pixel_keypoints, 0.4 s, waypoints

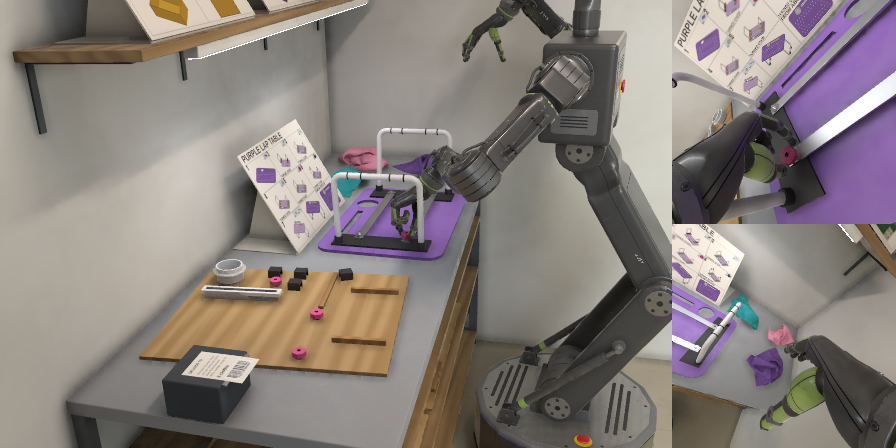R 463 -518 2170, 6 93 36, -90 -11 42, 96, tips 15 -12 123, 21 106 124, 4 106 125, -13 107 122, -28 104 102. L 186 22 1843, 0 97 24, 95 7 -31, 8, tips -3 -30 124, 31 -63 125, 6 -45 70, -10 -41 62, -21 -40 56. Base. Camera 742, -5 -93 -36

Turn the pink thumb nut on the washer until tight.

R647192500664252500628251500t500500500i500500500r500500500 L570443500575511499562509501t518503499i484498499m500500500r500500499l500500499 B499500500
